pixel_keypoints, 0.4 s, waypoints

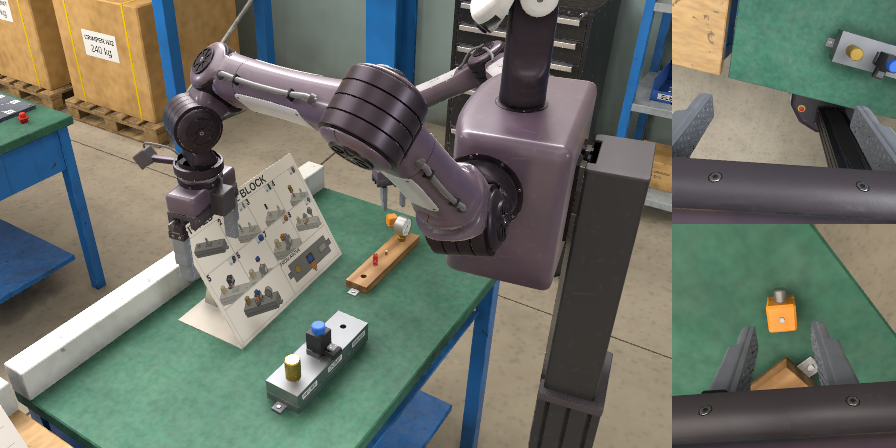R 159 -56 1924, 3 84 54, 95 -19 24, 42. L -189 39 1047, 2 84 54, 41 -50 76, 110. Base. Camera 1064, -2 -84 -54

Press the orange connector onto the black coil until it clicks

R557414501546474501566468501 L365433499397505499350574499 B500500500
